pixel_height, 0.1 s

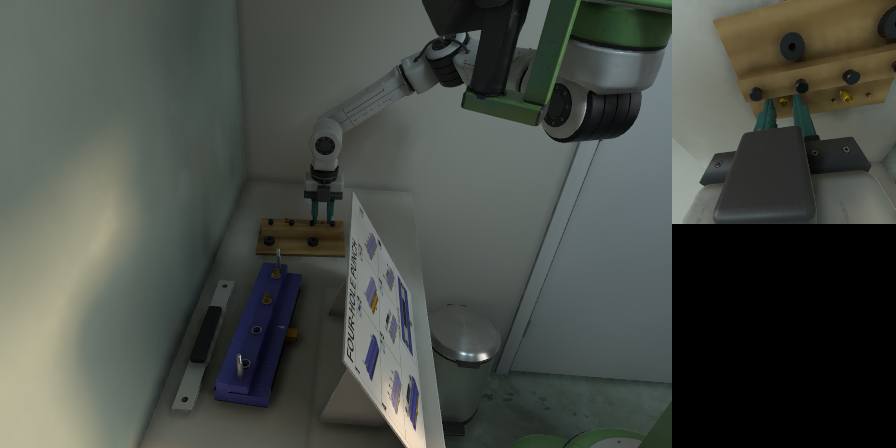R 3 725 1058, 0 100 0, -100 0 -2, 26. Base. Camera 769, 3 57 82, 100 -5 0

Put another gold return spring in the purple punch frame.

R321220034 B500500500
